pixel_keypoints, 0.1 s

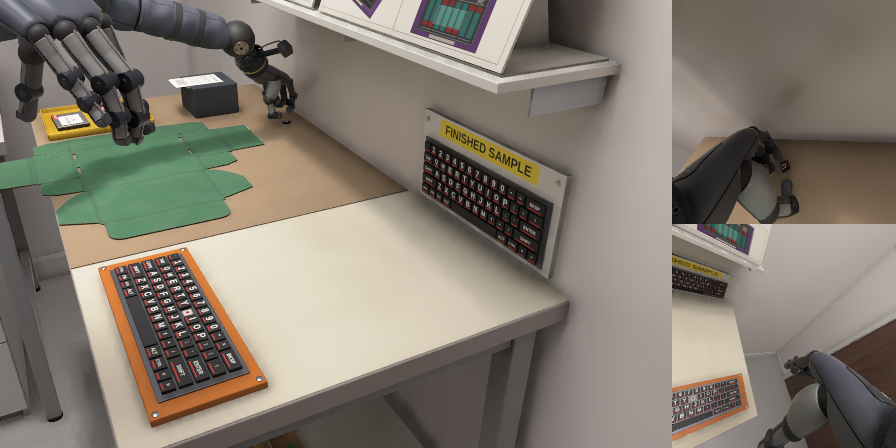R -218 -93 536, 0 88 47, 95 15 -29, 96, tips 15 -12 123, 21 106 124, 4 106 125, -13 107 122, -28 104 102. L -120 -245 1437, 12 90 41, -45 42 -79, 15, tips 17 -26 107, 17 -68 108, 6 -44 74, -10 -40 66, -22 -39 60. Base. Camera 485, 0 -88 -47

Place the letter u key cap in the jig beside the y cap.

R216126499 L441265514445346513454339517t500500500i499500500m500500500r500500500l500500500 B500500500
